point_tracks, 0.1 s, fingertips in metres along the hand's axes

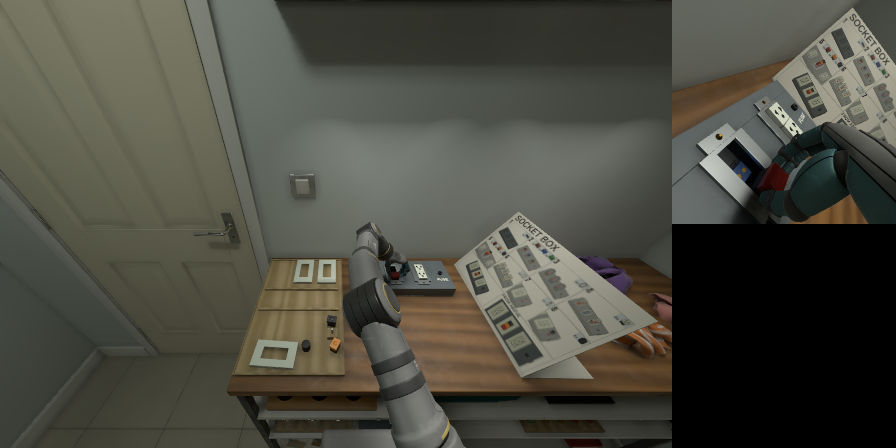R 215 179 810, 4 83 55, 100 -3 -2, 24, tips 12 21 104, 20 58 105, 6 58 105. Base. Camera 677, 0 -82 -57
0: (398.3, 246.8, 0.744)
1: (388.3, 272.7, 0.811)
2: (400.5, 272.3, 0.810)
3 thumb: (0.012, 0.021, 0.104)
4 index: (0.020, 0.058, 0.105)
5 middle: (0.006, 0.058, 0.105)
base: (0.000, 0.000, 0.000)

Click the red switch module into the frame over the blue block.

0: (398.0, 247.4, 0.746)
1: (390.0, 273.1, 0.812)
2: (398.2, 272.8, 0.812)
3 thumb: (0.015, 0.047, 0.095)
4 index: (0.019, 0.045, 0.102)
5 middle: (0.005, 0.044, 0.100)
